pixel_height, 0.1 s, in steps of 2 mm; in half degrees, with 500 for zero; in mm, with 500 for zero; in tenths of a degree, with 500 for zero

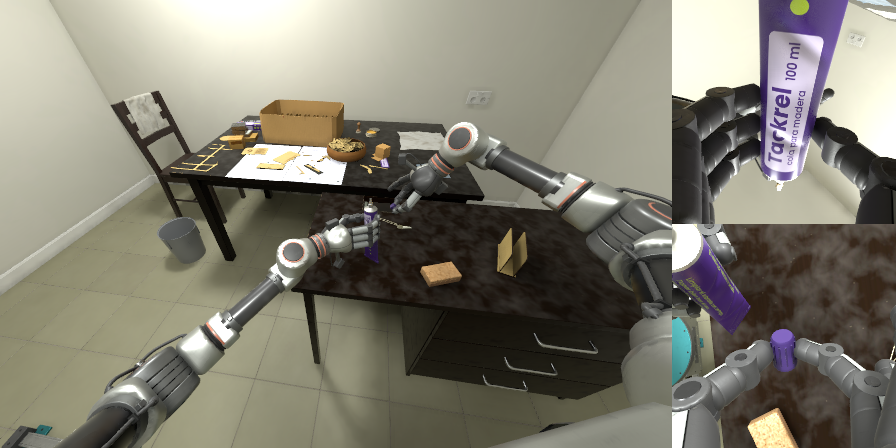R 178 411 551, -51 85 9, 20 2 98, 13, tips 0 -17 144, 23 81 144, 0 14 146, -23 78 145. L 92 423 496, 83 -2 55, -54 15 83, 34, tips 0 28 145, 23 -24 147, 0 -24 147, -23 -23 147. Base. Camera 1362, 0 66 75, 100 0 0

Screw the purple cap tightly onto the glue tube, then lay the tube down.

R395199493502502531487t500507497i500500500m500490496r500500500 L368220469500500500485t500490497i500507498m500504498r500505499 B500500500
